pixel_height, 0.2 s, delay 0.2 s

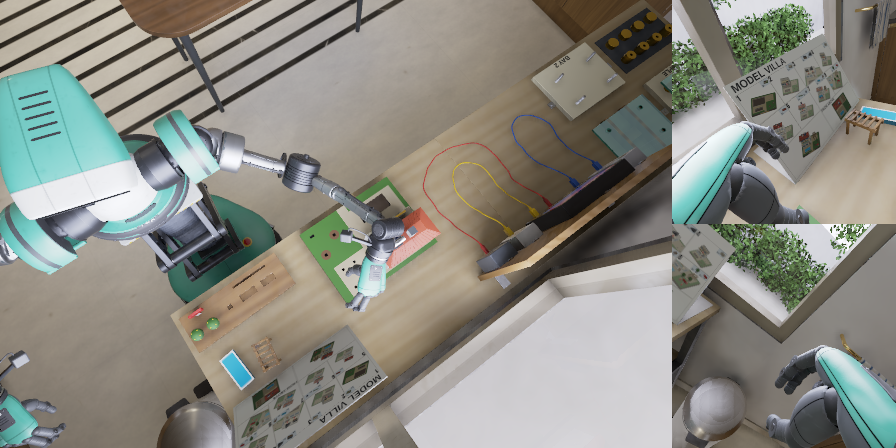R -651 988 -211, 10 98 -16, 56 -19 -80, 32, tips 15 23 124, 23 70 125, 7 71 125, -10 40 66, -22 39 59. L 46 1052 96, -40 91 -14, -7 12 99, 70, tips 15 -4 125, 24 -89 126, 6 -89 126, -10 -40 66, -21 -39 60. Base. Camera 1261, 1 97 26, 100 -1 0

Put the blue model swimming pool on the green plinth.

R053418273500500500499t500500500i500500500m500500500r500500500l500500500 L320312198498530490499t500500500i500500500m500500500r500500500l499500500 B500500500
